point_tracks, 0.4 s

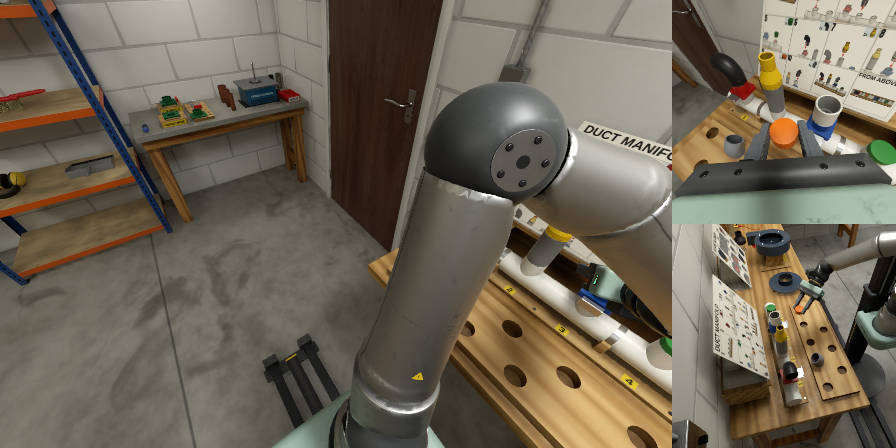R 501 95 517, 31 -9 94, 92 26 -28, 38. Base. Camera 646, 0 -73 -68
0: (645.5, 293.9, 0.404)
1: (579.4, 267.9, 0.525)
2: (615.6, 277.4, 0.509)
base: (0.000, 0.000, 0.000)

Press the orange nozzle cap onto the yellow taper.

0: (638.5, 230.6, 0.433)
1: (578.9, 219.9, 0.554)
2: (606.9, 225.6, 0.541)
